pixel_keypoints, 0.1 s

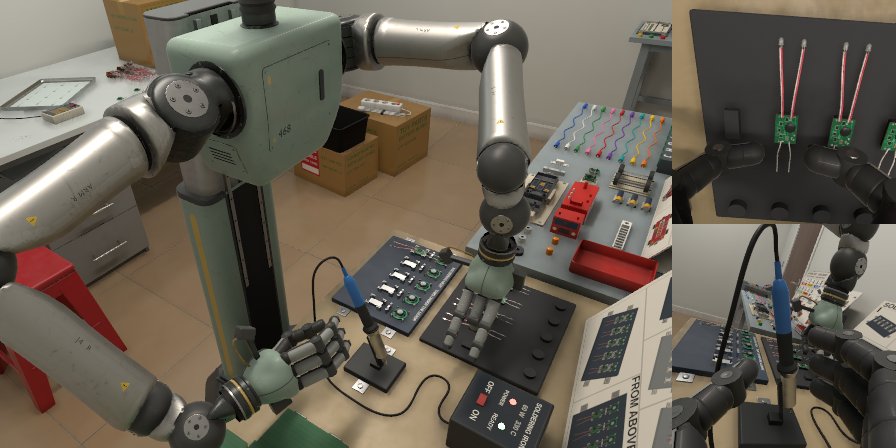R -15 171 783, 75 -48 46, 55 5 -83, 38, tips 0 -29 145, 23 27 146, 0 27 146, -23 27 147. L 271 175 913, 2 83 56, 59 -46 66, 27, tips 0 23 129, 23 -103 129, 0 -21 131, -23 -103 129. Base. Camera 711, -4 -82 -57

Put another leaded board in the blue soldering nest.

R428729500479653502500667497t500500500i500501500m500500500r500500500 L654569505649634502640654506t500498500i500500500m500500500r500500500 B500500500
